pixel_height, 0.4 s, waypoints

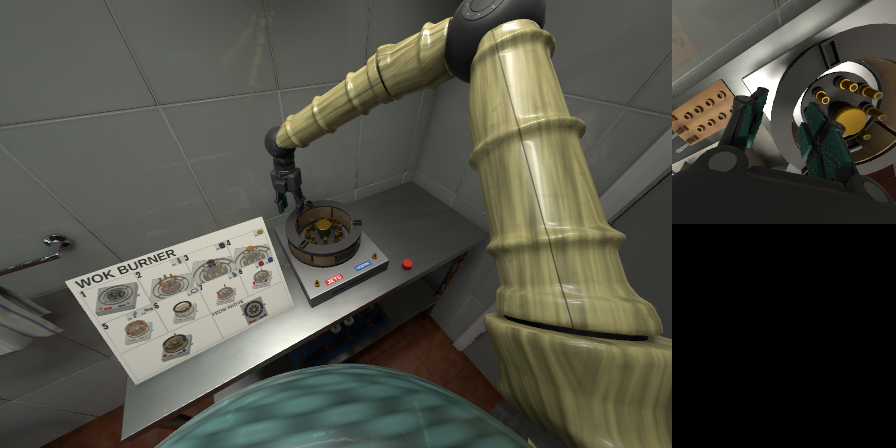R -155 497 606, -1 100 0, 96 1 -27, 50. Base. Camera 680, 0 69 72, 100 0 0

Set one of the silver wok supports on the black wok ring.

R290205186500500500500 B500500500
